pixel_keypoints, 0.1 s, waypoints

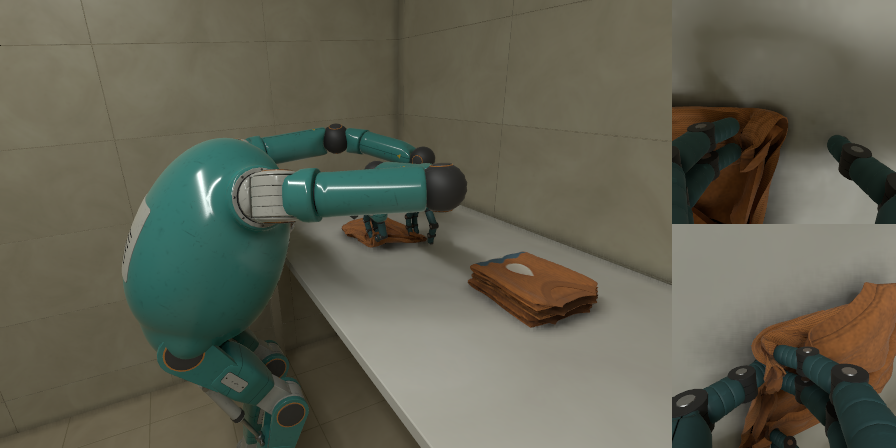R 119 30 1198, 5 68 73, -42 -65 63, 0, tips 0 -18 144, 12 0 145, -12 -2 146. L 266 33 1214, 6 94 33, 39 28 -88, 71, tips 0 45 145, 12 -44 146, -12 -43 147. Base. Camera 490, -5 -94 -34

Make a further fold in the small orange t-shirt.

R538471499539517500536510500t500521490i500484490m500483489 L586455491595519491576503497t500501500i500500500m500499500 B500500500
